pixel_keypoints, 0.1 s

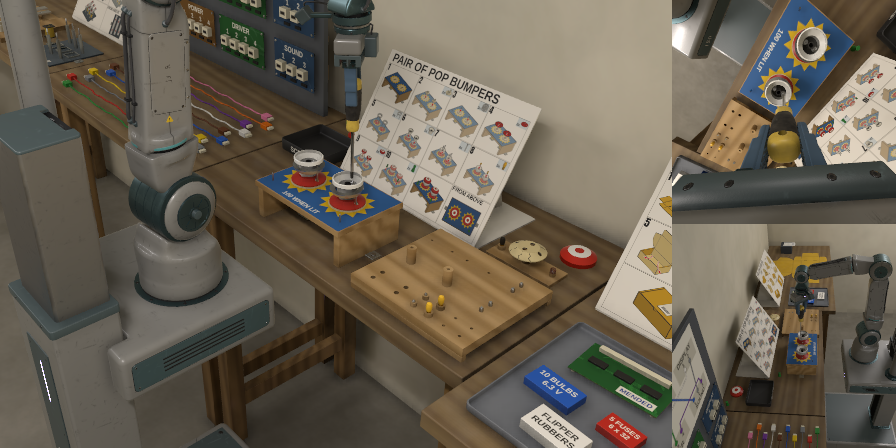R 32 -235 1405, 3 85 52, 17 -52 84, 31. Base. Camera 821, 1 -85 -53

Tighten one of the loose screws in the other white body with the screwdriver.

R515210500514314503517301497 B500500500
